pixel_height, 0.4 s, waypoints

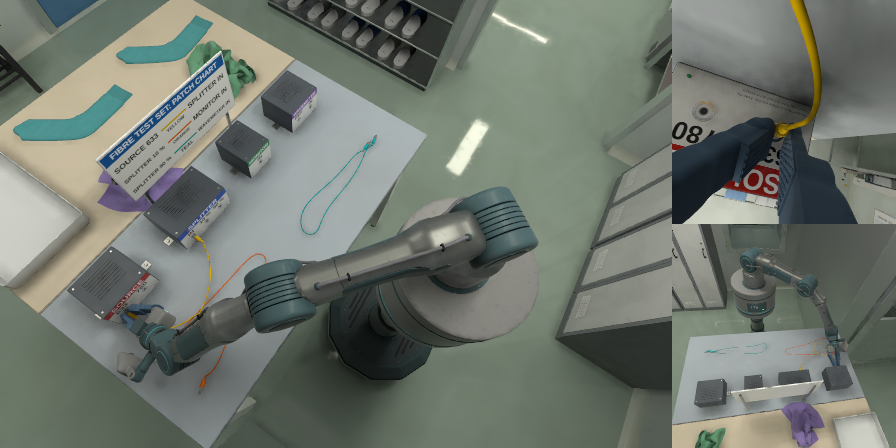R -478 1032 142, -75 52 40, -47 0 -88, 10. Base. Camera 1082, 7 92 38, 100 -8 0

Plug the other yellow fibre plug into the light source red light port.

R125313053506500511496 B500500500
